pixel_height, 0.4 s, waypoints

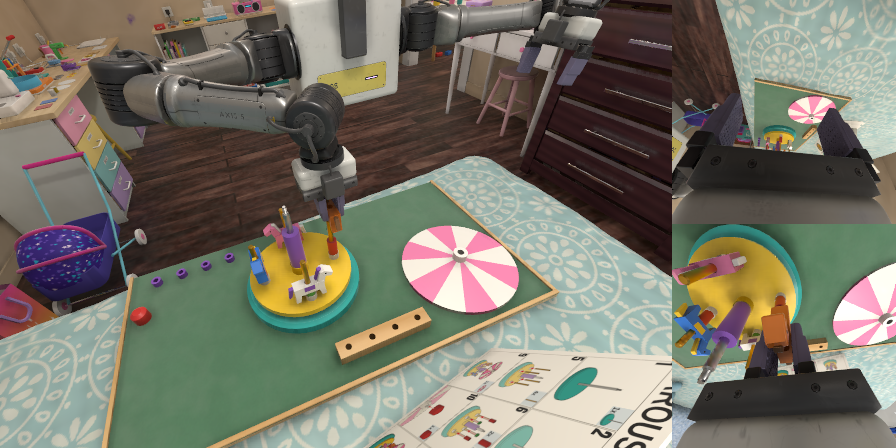R -44 353 421, 1 100 0, 93 -1 36, 19. L 440 252 712, -22 97 -9, 40 0 -92, 94. Base. Camera 542, -6 68 73, 100 9 0

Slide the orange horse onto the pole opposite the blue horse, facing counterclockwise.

R326210185500499501489 L544071290 B500500500
